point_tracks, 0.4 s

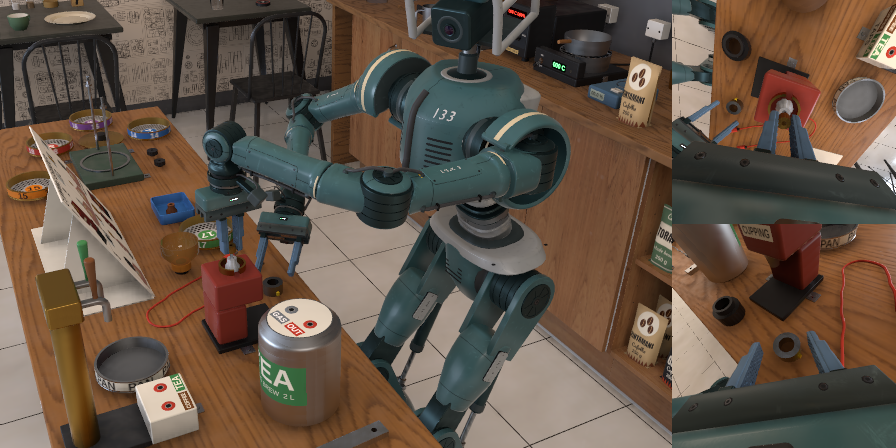R -131 94 1645, -19 89 -41, -97 -12 20, 62. L -196 39 1430, -2 87 49, -85 25 -47, 17. Base. Camera 934, 1 -87 -49
0: (286.1, 217.2, 1.694)
1: (292.5, 269.2, 1.637)
2: (255.8, 264.4, 1.653)
10: (226.7, 186.3, 1.372)
11: (221.1, 246.3, 1.422)
12: (238.9, 241.2, 1.439)
base: (0.000, 0.000, 0.000)

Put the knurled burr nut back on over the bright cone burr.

0: (284.0, 228.4, 1.691)
1: (290.3, 280.9, 1.633)
2: (253.6, 275.9, 1.650)
10: (226.7, 188.8, 1.373)
11: (225.2, 247.4, 1.427)
12: (234.9, 244.6, 1.436)
